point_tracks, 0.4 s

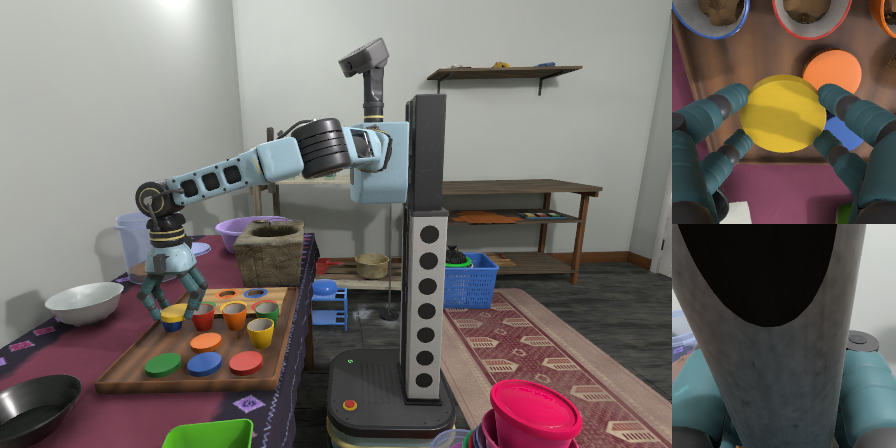R -335 -290 1429, -96 12 -24, -26 -21 94, 0, tips 19 12 115, 19 -17 84, -19 -20 80, -19 10 103. L -315 167 679, 2 98 22, 100 -2 0, 43, tips 19 29 131, 19 -30 131, -19 -30 131, -19 29 131. Base. Camera 1106, -2 -97 -22
0: (283.3, 151.3, 1.458)
1: (254.6, 153.4, 1.419)
2: (254.4, 153.3, 1.438)
3: (0.019, 0.012, 0.115)
4: (0.019, -0.017, 0.084)
5: (-0.019, -0.020, 0.080)
6: (-0.019, 0.010, 0.103)
10: (168.4, 249.3, 0.653)
11: (191.9, 307.2, 0.679)
12: (159.9, 307.8, 0.679)
13: (0.019, 0.029, 0.131)
14: (0.019, -0.030, 0.131)
15: (-0.019, -0.030, 0.131)
16: (-0.019, 0.029, 0.131)
base: (0.000, 0.000, 0.000)

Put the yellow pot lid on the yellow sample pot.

0: (283.3, 149.9, 1.454)
1: (254.6, 152.9, 1.417)
2: (254.4, 152.8, 1.436)
3: (0.019, 0.025, 0.104)
4: (0.019, -0.021, 0.085)
5: (-0.019, -0.023, 0.084)
6: (-0.019, 0.018, 0.092)
10: (222.8, 243.0, 0.650)
11: (240.9, 301.3, 0.676)
12: (216.4, 301.9, 0.676)
13: (0.019, 0.020, 0.129)
14: (0.019, -0.016, 0.128)
15: (-0.019, -0.016, 0.128)
16: (-0.019, 0.016, 0.128)
